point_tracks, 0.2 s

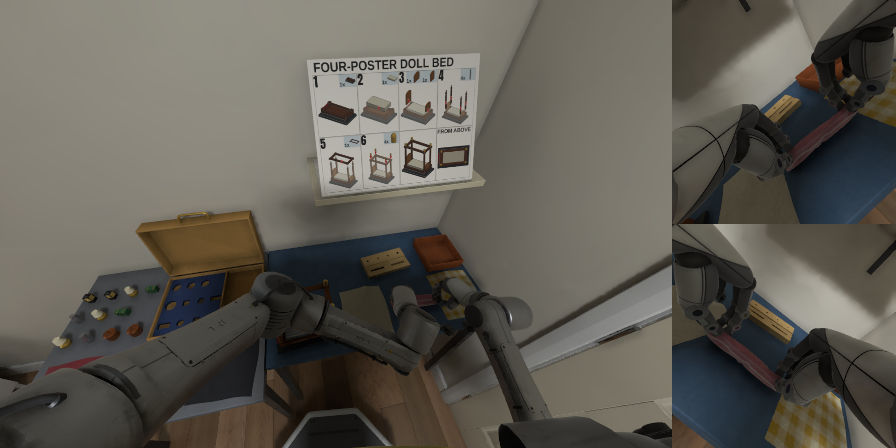R 350 259 769, -8 60 79, -31 -77 55, 0, tips 18 48 131, 25 61 135, 7 58 134, -11 46 60. L 218 274 756, 5 59 81, -1 81 -59, 0, tips 19 -50 131, 25 -63 135, 6 -59 133, -11 -47 60. Base. Head -4 45. Camera 784, 0 -71 -71
0: (456.5, 285.9, 0.674)
1: (440.1, 302.3, 0.764)
2: (436.8, 296.7, 0.775)
3: (0.018, 0.048, 0.131)
4: (0.025, 0.061, 0.135)
5: (0.007, 0.058, 0.134)
6: (-0.011, 0.046, 0.060)
10: (408.4, 293.3, 0.659)
11: (401.2, 308.6, 0.750)
12: (400.2, 302.4, 0.762)
13: (0.019, -0.050, 0.131)
14: (0.025, -0.063, 0.135)
15: (0.006, -0.059, 0.133)
16: (-0.011, -0.047, 0.060)
base: (0.000, 0.000, 0.000)
head: (-0.069, 0.785)

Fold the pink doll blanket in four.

0: (456.7, 289.8, 0.674)
1: (440.2, 305.4, 0.765)
2: (436.9, 299.7, 0.776)
3: (0.019, 0.062, 0.125)
4: (0.023, 0.050, 0.131)
5: (0.007, 0.052, 0.130)
6: (-0.011, 0.045, 0.061)
10: (408.3, 297.2, 0.659)
11: (401.0, 311.4, 0.752)
12: (400.0, 305.2, 0.763)
13: (0.019, -0.061, 0.126)
14: (0.023, -0.052, 0.131)
15: (0.006, -0.053, 0.131)
base: (0.000, 0.000, -0.001)
